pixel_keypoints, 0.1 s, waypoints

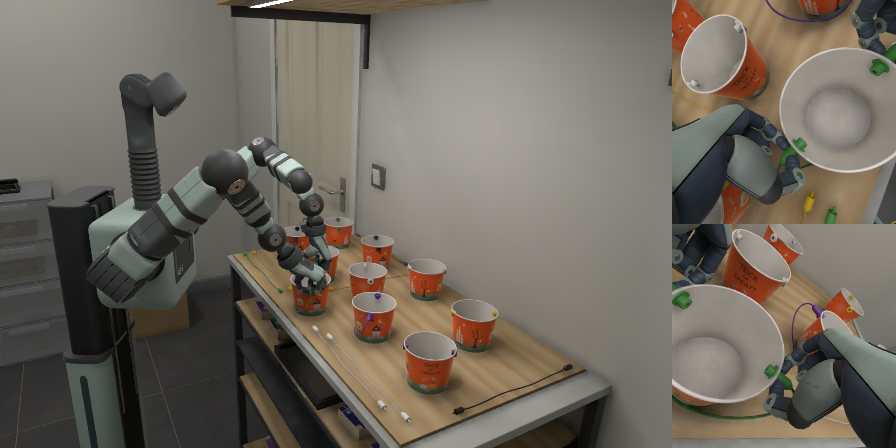R -63 185 1301, -2 89 45, 100 1 1, 4, tips 13 26 91, 15 48 92, 6 38 52, -8 36 47. L -74 145 1422, -51 85 11, -86 -48 -18, 4, tips 15 -26 91, 15 -47 92, 6 -38 53, -9 -36 47. Base. Camera 677, 2 -95 -32

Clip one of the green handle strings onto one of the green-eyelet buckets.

R475545501469603501482603501t500493499i499509499m500499503r500499502 L495521501469569500478577501t500507500i499491499m500501503r500501502 B500500499
